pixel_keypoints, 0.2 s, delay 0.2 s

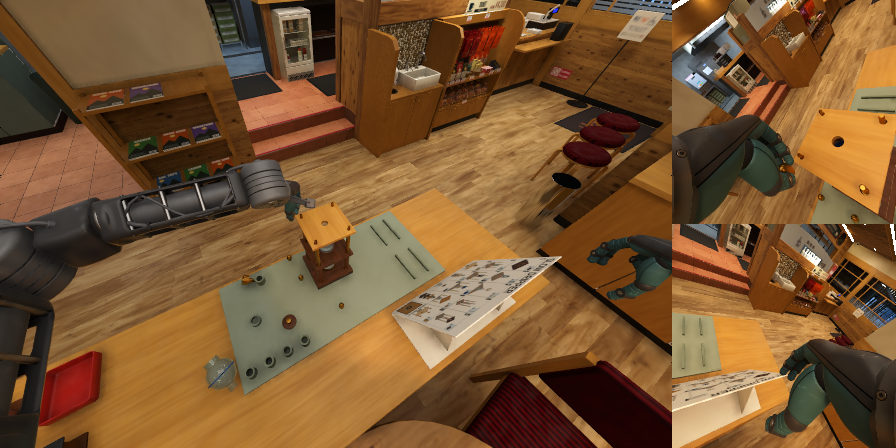R 529 100 436, 0 62 78, 32 -74 59, 62, tips 15 8 125, 23 85 126, 6 85 126, -10 41 66. L -122 -30 623, -9 61 78, -8 78 -62, 10, tips 16 -33 124, 24 -57 125, 7 -59 126, -10 -43 56. Head 13 52. Camera 815, 0 -62 -78

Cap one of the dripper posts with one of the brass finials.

R842523499777602504762551496t500500500i500500500m500500500r500500500 L486405553483460553485452541t500490497i499503499m499506497r500500500 E499500
